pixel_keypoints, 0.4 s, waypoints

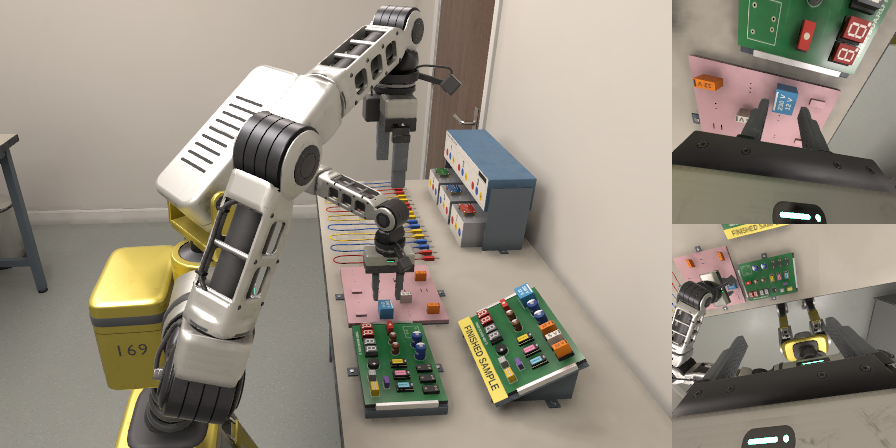R 86 -94 876, -1 89 46, 12 46 -88, 110. L 120 166 1287, -1 89 46, -100 3 -7, 41. Base. Camera 793, 1 -89 -46

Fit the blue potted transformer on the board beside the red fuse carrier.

R557300500 L552555511536621511562618511 B500500500
